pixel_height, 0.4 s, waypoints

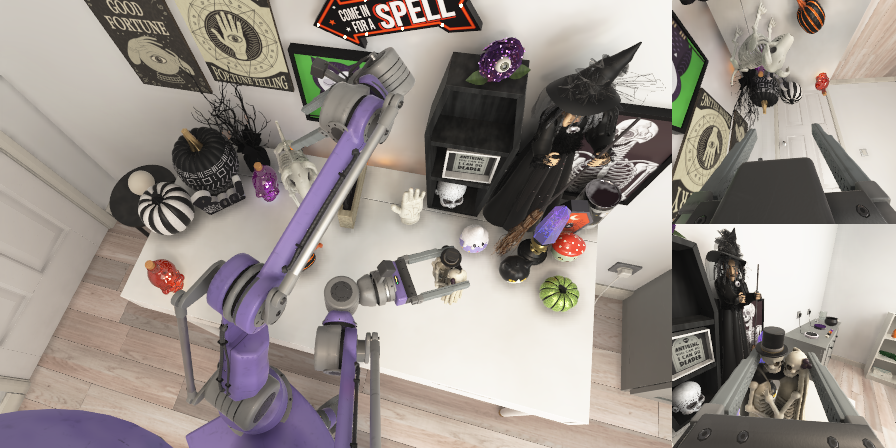R 143 864 302, 96 10 26, 26 0 -97, 66. L -151 716 565, -72 67 16, -21 0 -98, 80. Camera 1213, -10 90 43, 99 11 0

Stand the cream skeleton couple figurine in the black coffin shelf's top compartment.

R464214414499447499491 L301126496
